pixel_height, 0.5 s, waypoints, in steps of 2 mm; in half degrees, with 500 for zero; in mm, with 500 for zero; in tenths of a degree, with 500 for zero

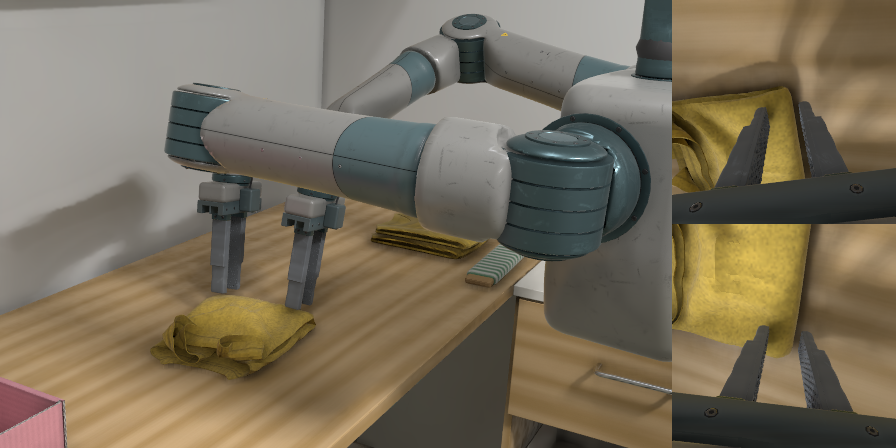R -38 524 1314, -13 98 -13, 39 17 90, 33. L -160 523 1366, -4 98 -17, 39 17 91, 33. Base. Camera 1372, 1 29 96, 100 -4 0

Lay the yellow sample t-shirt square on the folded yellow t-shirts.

R297313412500500501500 L223299412 B500500500
